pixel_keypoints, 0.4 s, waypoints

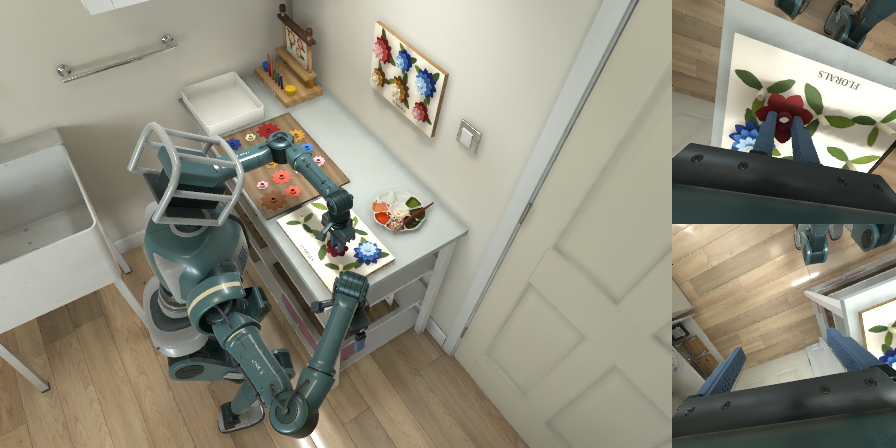R 33 271 1258, -2 62 79, -40 -73 56, 110. L 4 69 1521, -3 63 78, -62 -62 48, 21. Base. Camera 1335, 2 -62 -78

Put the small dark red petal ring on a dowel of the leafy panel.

R514618500 L506516495501546494507555497 B500500500
